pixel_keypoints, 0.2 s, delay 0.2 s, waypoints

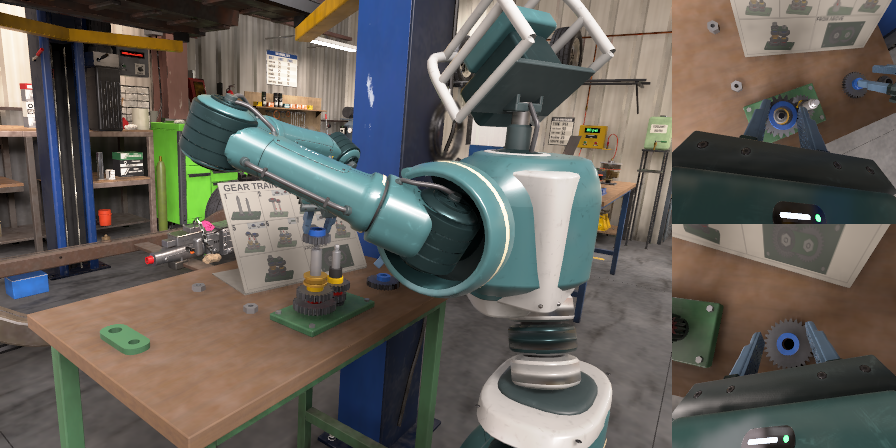R 127 98 1281, -59 73 36, 31 -20 93, 58. L -41 6 1014, -23 66 71, 94 -3 33, 37. Base. Camera 1305, 4 -97 -22

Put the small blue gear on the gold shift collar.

R573504500 L492462508490518505469519508 B500500501
